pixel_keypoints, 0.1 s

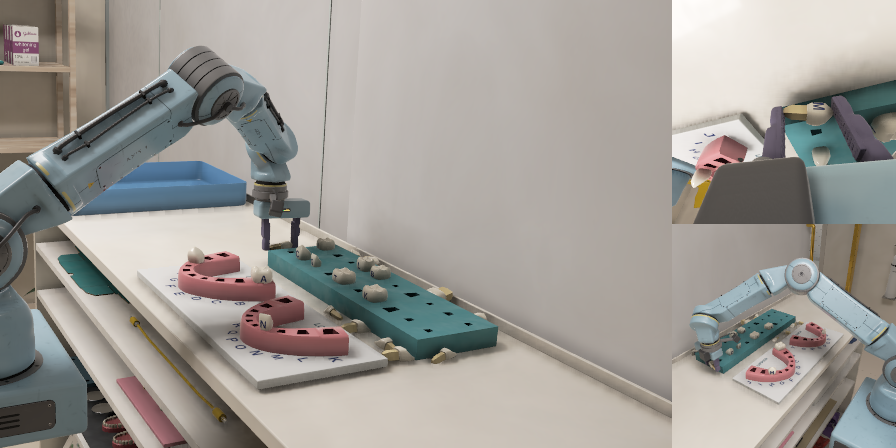R -131 39 1659, -4 98 17, 91 -3 41, 47. Base. Camera 471, 6 -97 -23

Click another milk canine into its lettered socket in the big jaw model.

R434423498419515499446514496 B500500500
